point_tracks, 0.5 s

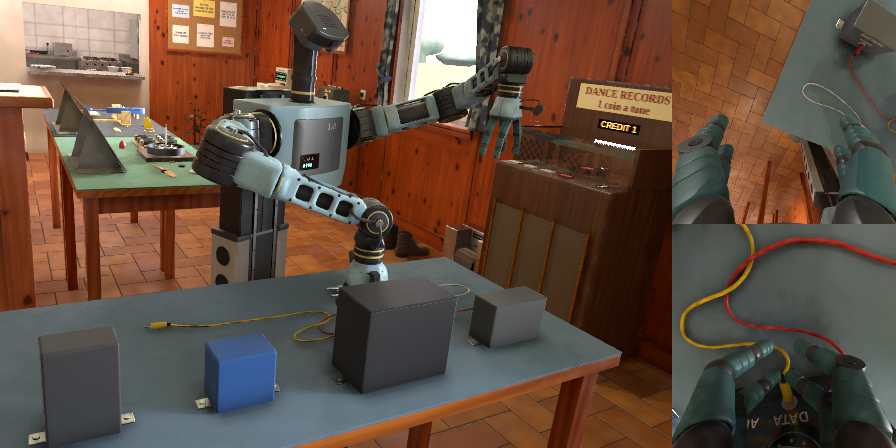R 52 199 1172, -8 96 28, 95 -1 32, 19, tips 19 -18 131, 19 17 131, -19 8 129, -19 -10 130. L 418 -188 1463, -9 95 29, -61 18 -77, 112, tips 19 66 131, 19 -66 131, -19 -66 131, -19 66 131. Base. Camera 571, 9 -95 -29
0: (366.4, 265.3, 1.139)
1: (351.8, 320.9, 1.166)
2: (369.5, 319.7, 1.178)
3: (0.019, -0.018, 0.131)
4: (0.019, 0.017, 0.131)
5: (-0.019, 0.008, 0.129)
6: (-0.019, -0.010, 0.130)
10: (507.1, 101.5, 1.428)
11: (488.5, 151.4, 1.412)
12: (508.5, 147.2, 1.514)
13: (0.019, 0.066, 0.131)
14: (0.019, -0.066, 0.131)
15: (-0.019, -0.066, 0.131)
16: (-0.019, 0.066, 0.131)
base: (0.000, 0.000, 0.000)

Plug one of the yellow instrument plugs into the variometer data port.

0: (369.8, 267.6, 1.129)
1: (355.3, 323.9, 1.155)
2: (373.2, 322.6, 1.167)
5: (-0.019, -0.006, 0.123)
6: (-0.019, 0.003, 0.123)
10: (507.4, 101.8, 1.428)
11: (488.8, 151.7, 1.412)
12: (508.8, 147.4, 1.514)
